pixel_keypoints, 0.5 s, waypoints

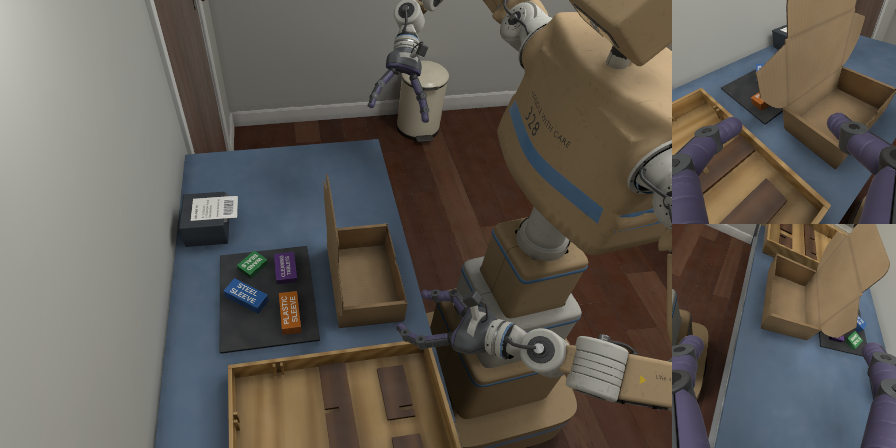R 151 -275 1258, -12 99 -11, -91 -16 -38, 126, tips 0 -74 146, 0 74 147. L 145 159 948, -75 -16 65, 59 -60 53, 70, tips 0 44 146, 0 -43 147. Base. Camera 1041, 0 -66 -75

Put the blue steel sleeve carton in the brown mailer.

R567258501587339501535317501 L639657500590605499567653502t500500500i500500499 B476461631
